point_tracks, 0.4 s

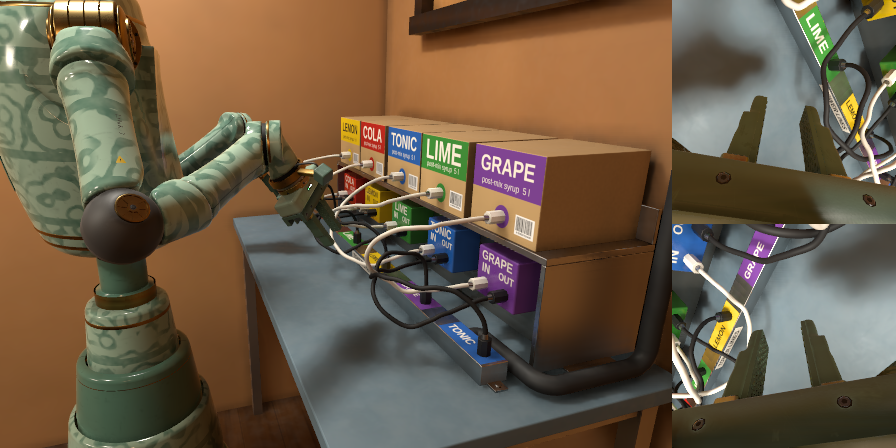R -10 16 882, 52 72 47, -33 67 -66, 31. L -140 -87 1268, 56 76 33, 75 -30 -59, 31. Base. Camera 1253, -1 -96 -28
0: (294.0, 183.4, 0.825)
1: (334.0, 222.5, 0.899)
2: (324.9, 240.9, 0.865)
10: (255.8, 154.9, 1.228)
11: (289.8, 187.4, 1.253)
12: (276.9, 193.8, 1.283)
base: (0.000, 0.000, 0.000)

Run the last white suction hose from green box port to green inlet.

0: (278.2, 207.9, 0.841)
1: (319.8, 250.1, 0.900)
2: (306.5, 267.5, 0.867)
10: (244.0, 165.4, 1.278)
11: (274.8, 197.4, 1.318)
12: (261.0, 202.4, 1.342)
